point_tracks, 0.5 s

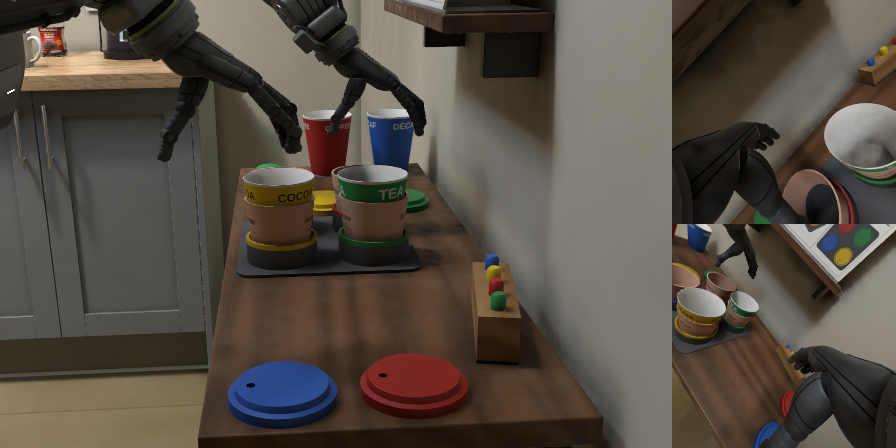R -103 -70 784, 1 95 30, 94 -11 32, 81, tips 13 -21 98, 18 99 98, 3 99 100, -10 99 97, -24 97 79. L 55 -126 1133, 1 95 31, -100 -1 7, 81, tips 12 20 98, 18 -99 98, 3 -99 100, -11 -99 97, -24 -97 79. Base. Camera 370, -1 -95 -30
0: (220.2, 21.1, 0.747)
1: (174.5, 154.8, 0.768)
2: (278.0, 145.6, 0.800)
3: (0.013, -0.021, 0.098)
4: (0.018, 0.099, 0.098)
5: (0.003, 0.099, 0.100)
6: (-0.010, 0.099, 0.097)
7: (-0.024, 0.097, 0.079)
10: (375.1, 43.2, 1.096)
11: (338.6, 131.7, 1.136)
12: (411.5, 131.8, 1.129)
13: (0.012, 0.020, 0.098)
14: (0.018, -0.099, 0.098)
15: (0.003, -0.099, 0.100)
16: (-0.011, -0.099, 0.097)
17: (-0.024, -0.097, 0.079)
base: (0.000, 0.000, 0.000)

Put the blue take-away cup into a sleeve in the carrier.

0: (220.0, 21.3, 0.747)
1: (174.3, 155.0, 0.768)
2: (277.9, 145.9, 0.800)
6: (-0.011, 0.098, 0.097)
10: (379.4, 36.0, 1.230)
11: (346.7, 116.4, 1.261)
12: (411.3, 114.5, 1.270)
13: (0.013, 0.020, 0.098)
